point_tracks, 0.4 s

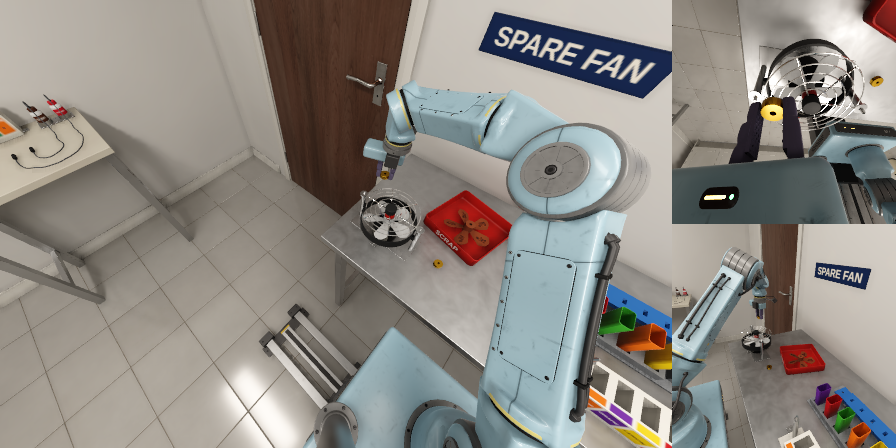R 148 -138 668, -1 56 83, 93 31 -20, 23. Camera 661, 0 -56 -83
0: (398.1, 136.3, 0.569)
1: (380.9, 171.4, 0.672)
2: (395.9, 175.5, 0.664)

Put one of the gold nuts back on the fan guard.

0: (375.6, 148.9, 0.589)
1: (366.0, 182.5, 0.689)
2: (372.9, 183.9, 0.687)
